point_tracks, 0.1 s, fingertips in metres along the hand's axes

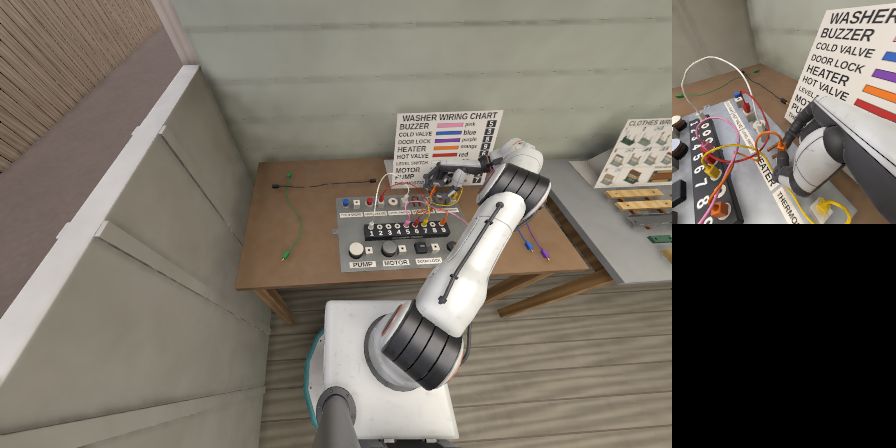R 384 -120 904, -47 78 42, -66 -63 41, 1, tips 24 50 155, 26 80 157, 9 65 86, -15 62 78, -32 61 71. Base. Head 0 56. Camera 751, 0 -55 -83
0: (450.5, 167.2, 0.853)
1: (432.3, 194.8, 0.899)
2: (427.9, 191.9, 0.908)
3 thumb: (0.024, 0.050, 0.155)
4 index: (0.026, 0.080, 0.157)
5 middle: (0.009, 0.065, 0.086)
6 ring: (-0.015, 0.062, 0.078)
7 little: (-0.032, 0.061, 0.071)
base: (0.000, 0.000, 0.000)
head: (0.000, 0.984)

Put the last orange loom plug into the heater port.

0: (450.1, 168.9, 0.858)
1: (431.3, 196.0, 0.906)
2: (427.3, 193.1, 0.914)
3 thumb: (0.028, 0.064, 0.148)
4 index: (0.028, 0.069, 0.151)
5 middle: (0.010, 0.065, 0.088)
7 little: (-0.031, 0.060, 0.071)
